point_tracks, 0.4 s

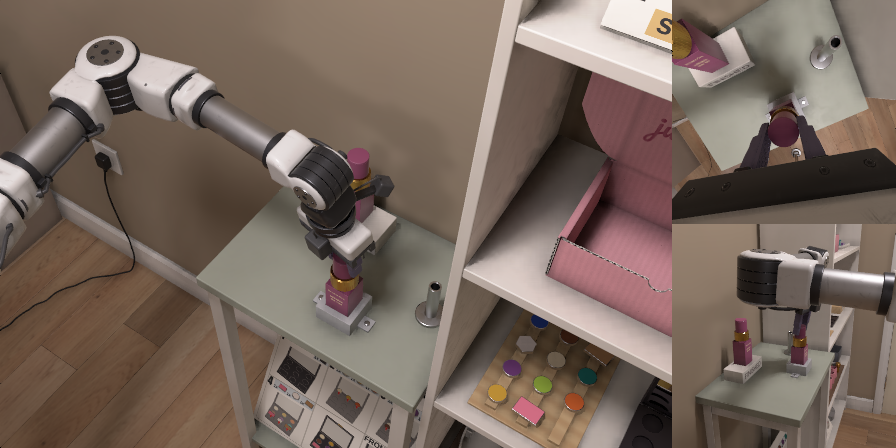R 13 55 1177, 14 51 85, 68 57 -46, 36. Camera 1095, 0 -63 -77
0: (332.2, 218.6, 1.075)
1: (331.1, 248.3, 1.190)
2: (356.2, 269.8, 1.164)

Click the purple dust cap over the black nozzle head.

0: (331.5, 220.3, 1.078)
1: (326.1, 246.1, 1.197)
2: (360.1, 275.2, 1.162)
